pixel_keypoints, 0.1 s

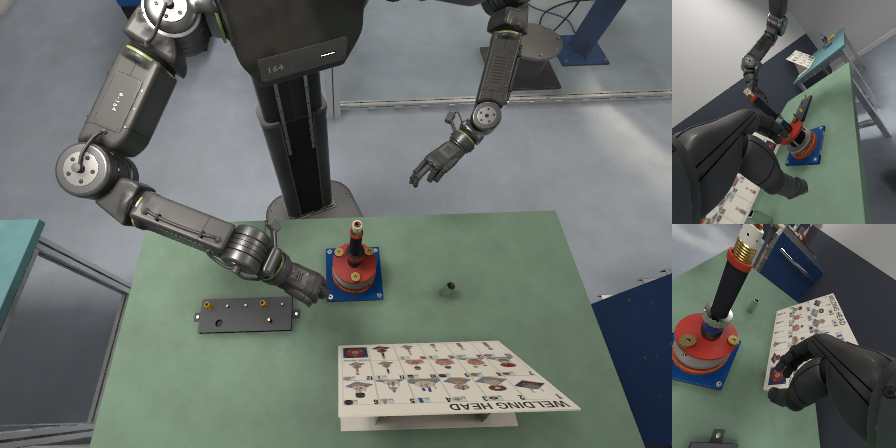R -55 141 727, 2 46 89, 95 27 -16, 22, tips 13 23 104, 20 57 105, 5 56 105, -8 34 56, -18 33 50. L 229 -120 885, -28 63 72, 75 -32 58, 59, tips 13 -4 104, 20 -75 105, 5 -75 105, -8 -34 56, -18 -33 50. Base. Camera 936, -2 -46 -89

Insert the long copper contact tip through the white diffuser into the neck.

R441595568441614558460623557t500499500i500500500m500500500r500499500l500500500 L609377500593427498577436503t500500500i500500500m499500500l500500500 B500500500
